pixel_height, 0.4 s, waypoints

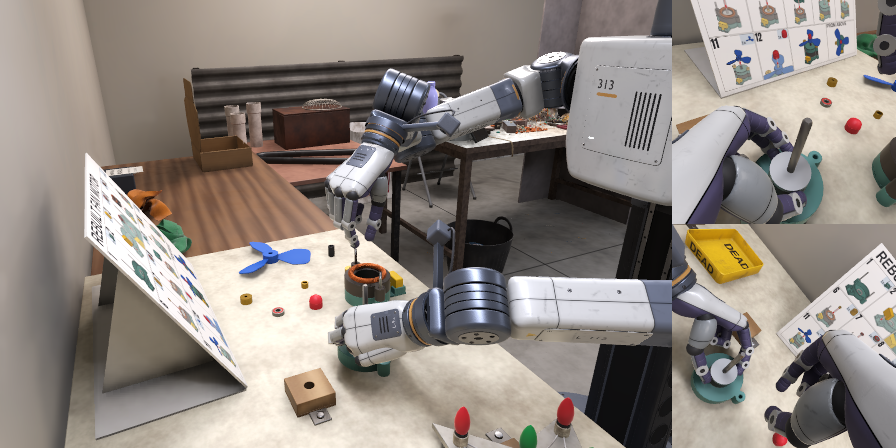R 33 296 666, 0 100 0, -72 0 -69, 8, tips 15 29 124, 16 62 125, 6 43 74, -10 40 66, -21 39 59. L 36 420 595, -5 71 70, 100 -1 8, 36, tips 15 -21 124, 23 -72 125, 6 -72 125, -10 -43 56, -22 -41 51. Base. Camera 462, -1 38 92, 100 2 0

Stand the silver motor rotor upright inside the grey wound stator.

R363258158500500500501t500500501i499502501m500500501l500500501 L365332042500500500485t504466488i498518495m500517494r500500500l500500500 B500500500
